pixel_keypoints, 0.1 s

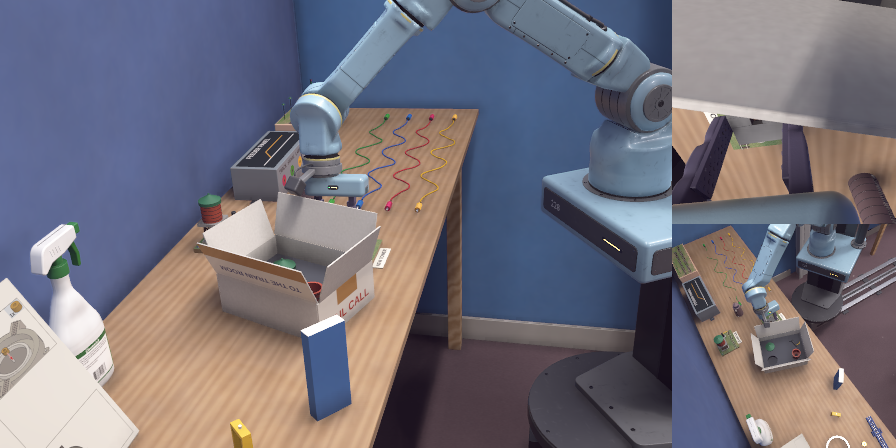R -21 0 1313, 3 97 24, -96 -3 27, 43. Base. Camera 642, -8 -90 -44

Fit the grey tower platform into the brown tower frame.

R485401502503503502472502501 B500500500
